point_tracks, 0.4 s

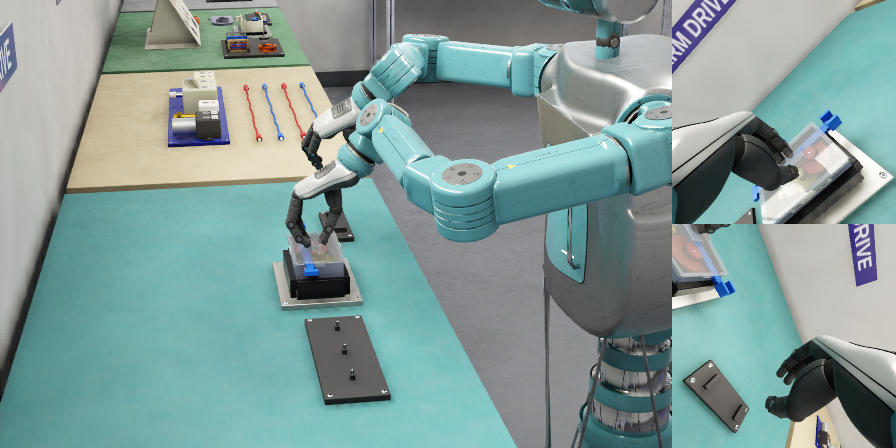R -9 -117 2077, -6 69 72, -99 4 -12, 30, tips 15 24 124, 21 70 125, 4 69 125. L -34 21 1861, -3 94 34, 99 -1 10, 12, tips 14 -34 124, 20 -61 125, 3 -61 125. Base. Camera 738, -1 -94 -34
0: (334.1, 110.6, 1.991)
1: (343.7, 159.7, 2.080)
2: (316.7, 160.5, 2.074)
3: (0.015, 0.024, 0.124)
4: (0.021, 0.070, 0.125)
5: (0.004, 0.069, 0.125)
10: (316.0, 166.8, 1.820)
11: (324.0, 235.7, 1.863)
12: (304.7, 235.9, 1.859)
13: (0.014, -0.034, 0.124)
14: (0.020, -0.061, 0.125)
15: (0.003, -0.061, 0.125)
base: (0.000, 0.000, 0.000)

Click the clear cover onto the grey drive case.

0: (333.9, 110.8, 1.991)
1: (343.7, 159.8, 2.080)
2: (316.4, 160.7, 2.074)
3: (0.015, 0.023, 0.124)
4: (0.021, 0.070, 0.126)
10: (316.0, 175.8, 1.825)
11: (320.6, 244.3, 1.867)
12: (308.6, 244.5, 1.865)
13: (0.016, -0.057, 0.115)
14: (0.020, -0.044, 0.119)
15: (0.004, -0.053, 0.122)
